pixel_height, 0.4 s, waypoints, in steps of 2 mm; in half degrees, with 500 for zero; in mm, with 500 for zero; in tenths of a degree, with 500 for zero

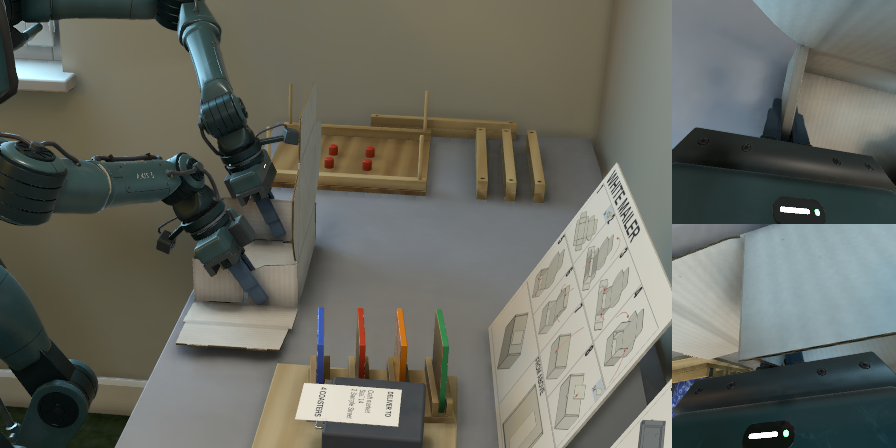R -97 753 1472, 55 83 -5, 9 0 100, 6. L -80 747 1700, 42 91 -3, -10 1 -100, 9. Base. Camera 1575, 1 40 92, 100 -2 0

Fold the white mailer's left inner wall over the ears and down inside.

R259287415502500501546 L278237404500500499499 B500500500
